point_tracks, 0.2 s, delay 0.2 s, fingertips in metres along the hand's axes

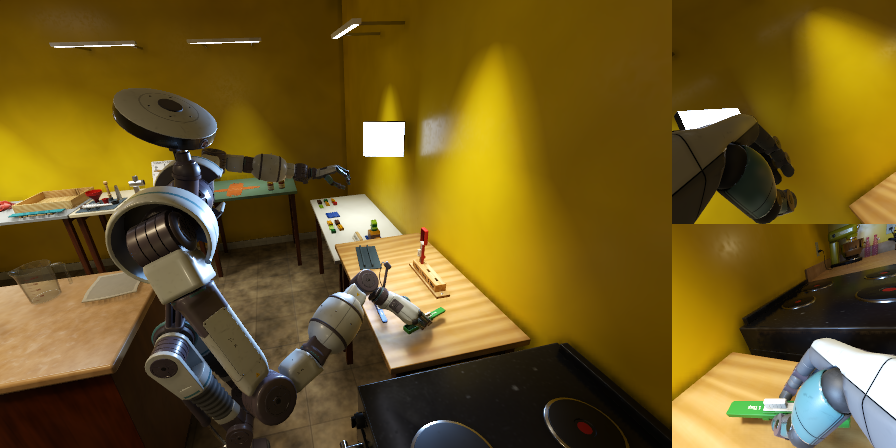R 308 333 1113, 67 46 58, 44 37 -81, 6, tips 21 39 153, 24 77 155, 9 54 85. L 50 -219 1735, 74 60 30, -67 69 28, 18, tips 21 -39 154, 33 -77 155, 9 -77 154. Base. Camera 818, -5 -91 -41
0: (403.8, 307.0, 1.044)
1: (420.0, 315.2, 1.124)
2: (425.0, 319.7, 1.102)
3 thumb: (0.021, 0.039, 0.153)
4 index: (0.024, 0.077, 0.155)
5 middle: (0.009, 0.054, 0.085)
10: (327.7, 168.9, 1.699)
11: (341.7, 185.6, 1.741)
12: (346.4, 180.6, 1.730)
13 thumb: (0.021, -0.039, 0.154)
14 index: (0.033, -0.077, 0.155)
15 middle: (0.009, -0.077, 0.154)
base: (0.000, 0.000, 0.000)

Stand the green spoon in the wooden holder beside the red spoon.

0: (404.4, 305.5, 1.042)
1: (420.8, 314.5, 1.120)
2: (424.6, 317.9, 1.104)
3 thumb: (0.022, 0.043, 0.152)
4 index: (0.024, 0.074, 0.154)
5 middle: (0.009, 0.054, 0.080)
10: (327.8, 168.9, 1.699)
11: (341.8, 185.6, 1.740)
12: (346.5, 180.5, 1.730)
